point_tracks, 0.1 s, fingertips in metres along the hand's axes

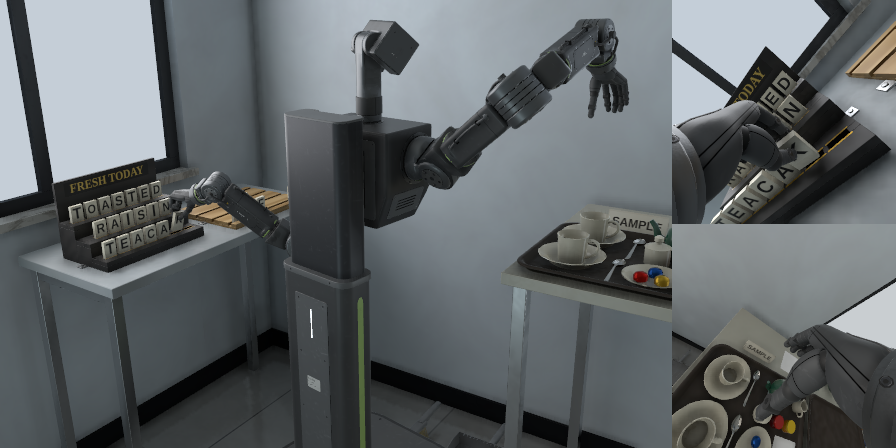R 610 -260 1635, 3 95 32, 70 -24 67, 81, tips 13 -10 103, 18 89 104, 3 90 105, -11 90 102, -24 88 86. L -473 -27 2135, -42 78 46, 71 60 -37, 6, tips 13 -29 104, 19 -47 106, 6 -47 105, -8 -35 48, -18 -34 43. Base. Camera 713, -3 -95 -32
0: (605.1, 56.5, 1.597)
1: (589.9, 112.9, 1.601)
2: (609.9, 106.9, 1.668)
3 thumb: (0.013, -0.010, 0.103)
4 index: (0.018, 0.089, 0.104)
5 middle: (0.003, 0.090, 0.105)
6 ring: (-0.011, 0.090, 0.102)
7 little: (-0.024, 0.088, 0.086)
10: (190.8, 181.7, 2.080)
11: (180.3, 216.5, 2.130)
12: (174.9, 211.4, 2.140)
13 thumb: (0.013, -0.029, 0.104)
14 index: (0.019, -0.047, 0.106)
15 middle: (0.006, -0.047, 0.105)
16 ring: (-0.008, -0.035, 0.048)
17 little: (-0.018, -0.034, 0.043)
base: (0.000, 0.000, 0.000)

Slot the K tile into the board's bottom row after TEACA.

0: (605.1, 56.5, 1.596)
1: (589.9, 112.9, 1.601)
2: (609.9, 106.9, 1.668)
10: (189.1, 181.4, 2.083)
11: (178.0, 215.7, 2.134)
12: (173.9, 211.7, 2.141)
13 thumb: (0.015, -0.044, 0.098)
14 index: (0.018, -0.038, 0.102)
15 middle: (0.005, -0.041, 0.102)
16 ring: (-0.008, -0.035, 0.047)
